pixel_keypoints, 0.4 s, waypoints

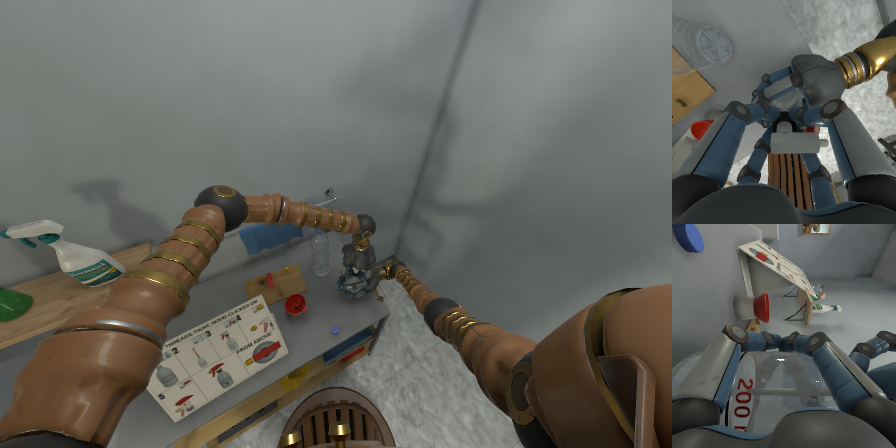R 19 269 983, -95 21 -22, -20 -98 -7, 4, tips 0 -18 174, 5 -4 173, -5 5 173, -20 2 171. L 83 199 937, -2 68 73, 82 -40 40, 25, tips 0 23 177, 22 1 177, 0 -22 177, -23 0 177. Base. Camera 1038, 0 -68 -74

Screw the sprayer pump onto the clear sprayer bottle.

R528579499504592500503588501t500510495i482504488m505481487r511499495 L521545501522567498515572503t500501500i499500500m500501500r501500500 B500500500
